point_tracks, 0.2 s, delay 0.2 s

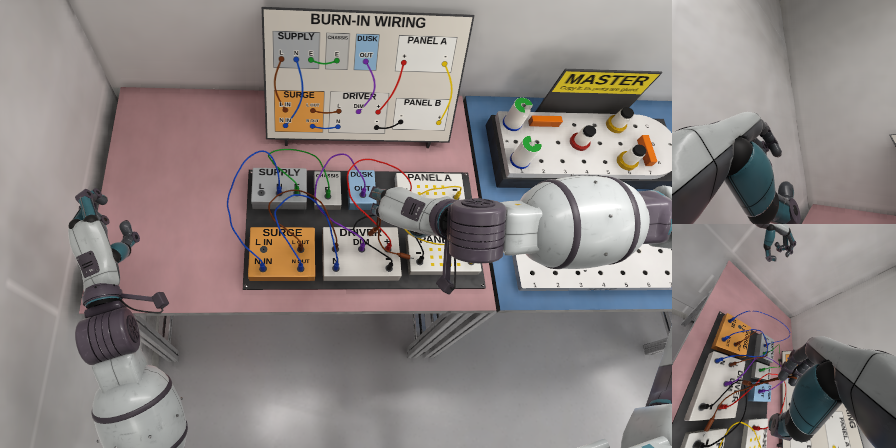R 136 -17 1004, 16 3 99, -88 -44 16, 57, tips 22 20 153, 34 96 154, 9 99 155. L -431 -26 992, -5 -56 82, 43 73 53, 28, tips 24 -25 133, 25 -92 135, 9 -54 93. Base. Camera 1201, 7 -41 -91
0: (402.3, 211.4, 0.885)
1: (422.1, 223.1, 0.998)
2: (386.7, 205.8, 1.010)
3: (0.022, 0.020, 0.153)
4: (0.034, 0.096, 0.154)
5: (0.009, 0.099, 0.155)
10: (92.0, 247.0, 0.893)
11: (121.4, 218.9, 1.004)
12: (105.1, 200.5, 0.979)
13: (0.024, -0.025, 0.133)
14: (0.025, -0.092, 0.135)
15: (0.009, -0.054, 0.093)
base: (0.000, 0.000, 0.000)

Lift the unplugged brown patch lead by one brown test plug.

0: (402.1, 211.1, 0.885)
1: (421.6, 222.6, 0.998)
2: (386.8, 205.7, 1.010)
3: (0.022, 0.021, 0.153)
5: (0.009, 0.098, 0.155)
10: (91.8, 246.7, 0.893)
11: (121.3, 218.6, 1.005)
12: (105.0, 200.3, 0.980)
13: (0.024, -0.024, 0.133)
15: (0.009, -0.054, 0.092)
